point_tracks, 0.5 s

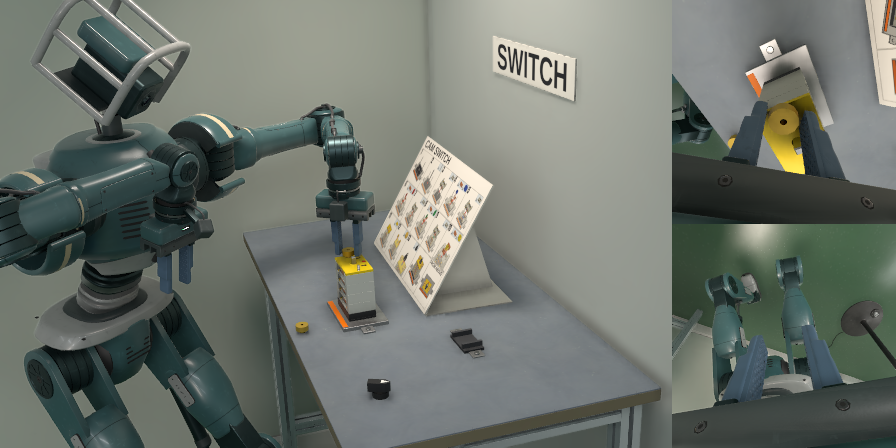R -270 95 1411, -7 90 43, -57 32 -76, 33. L 26 51 1730, 7 93 35, 92 7 -38, 31. Base. Camera 1586, -7 -93 -35
0: (174.0, 215.2, 1.359)
1: (185.8, 273.8, 1.431)
2: (163.1, 285.5, 1.391)
10: (343.4, 192.7, 1.688)
11: (359.0, 248.8, 1.720)
12: (335.9, 246.8, 1.740)
base: (0.000, 0.000, 0.000)

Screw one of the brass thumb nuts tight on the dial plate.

0: (174.0, 215.3, 1.359)
1: (185.8, 273.9, 1.431)
2: (163.1, 285.6, 1.391)
10: (343.3, 192.8, 1.688)
11: (356.8, 244.3, 1.745)
12: (338.0, 251.7, 1.715)
